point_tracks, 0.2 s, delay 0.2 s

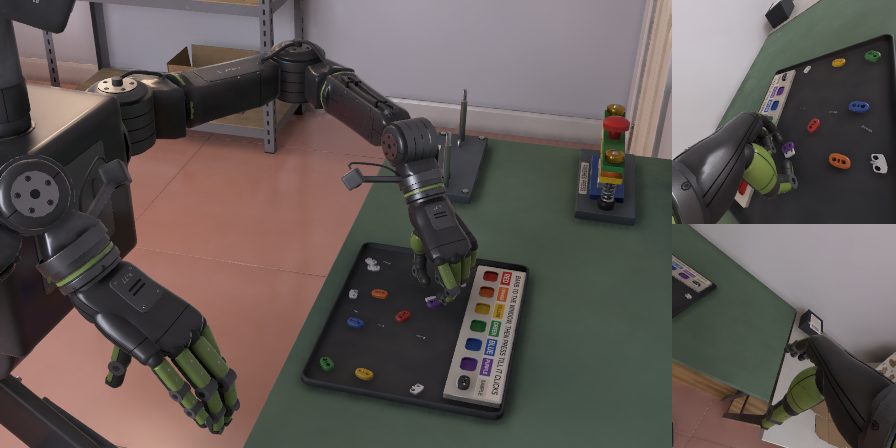R -154 154 861, 0 86 51, 94 17 -28, 96, tips 15 -12 123, 21 106 124, 4 106 125, -13 107 122, -28 104 102. L 141 102 1331, 2 87 49, -44 -44 79, 15, tips 17 -26 106, 17 -68 108, 6 -43 74, -10 -41 66, -22 -39 59. Base. Camera 789, 0 -86 -52
0: (156.7, 282.5, 0.800)
1: (114.8, 375.5, 0.878)
2: (226.3, 402.9, 0.845)
3: (0.015, -0.012, 0.123)
4: (0.021, 0.106, 0.124)
5: (0.004, 0.106, 0.125)
6: (-0.013, 0.107, 0.122)
7: (-0.028, 0.104, 0.102)
10: (436.0, 221.3, 1.272)
11: (426.8, 287.8, 1.345)
12: (439.5, 300.0, 1.317)
13: (0.017, -0.026, 0.106)
14: (0.017, -0.068, 0.108)
15: (0.006, -0.043, 0.074)
16: (-0.010, -0.041, 0.066)
17: (-0.022, -0.039, 0.059)
base: (0.000, 0.000, 0.000)

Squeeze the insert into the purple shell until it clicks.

0: (156.3, 282.2, 0.800)
1: (114.7, 375.2, 0.878)
2: (226.1, 402.6, 0.845)
10: (435.7, 222.3, 1.272)
11: (428.0, 288.7, 1.345)
12: (438.1, 301.5, 1.316)
13: (0.017, -0.025, 0.106)
15: (0.006, -0.044, 0.074)
16: (-0.010, -0.041, 0.065)
